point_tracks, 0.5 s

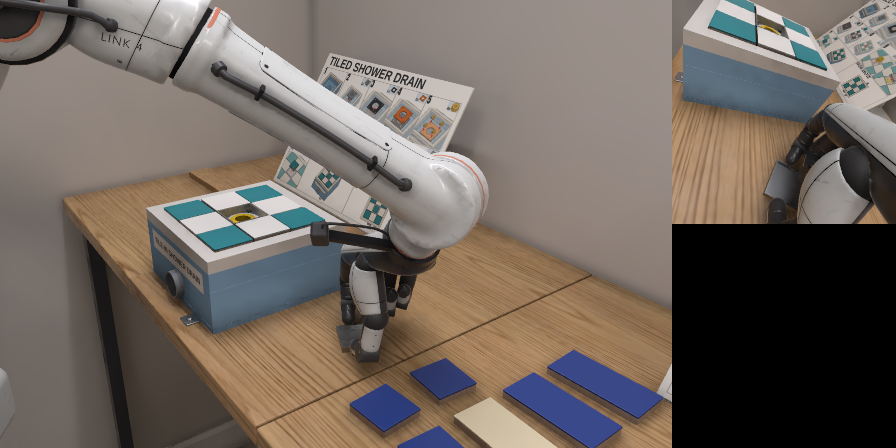R 23 154 853, -15 91 38, -15 -40 90, 30, tips 23 31 157, 23 102 158, 8 61 106, -14 57 94, -30 56 85. Base. Camera 492, 1 -91 -41
0: (367.5, 258.2, 0.807)
1: (355.5, 348.9, 0.831)
2: (348.9, 327.9, 0.875)
3: (0.023, 0.031, 0.157)
4: (0.023, 0.102, 0.158)
5: (0.008, 0.061, 0.106)
6: (-0.014, 0.057, 0.094)
7: (-0.030, 0.056, 0.085)
base: (0.000, 0.000, 0.000)

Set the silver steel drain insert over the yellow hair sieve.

0: (367.5, 258.5, 0.807)
1: (355.0, 347.6, 0.834)
2: (349.4, 329.7, 0.872)
3: (0.024, 0.036, 0.155)
4: (0.024, 0.097, 0.156)
5: (0.008, 0.061, 0.105)
6: (-0.014, 0.057, 0.093)
7: (-0.030, 0.056, 0.084)
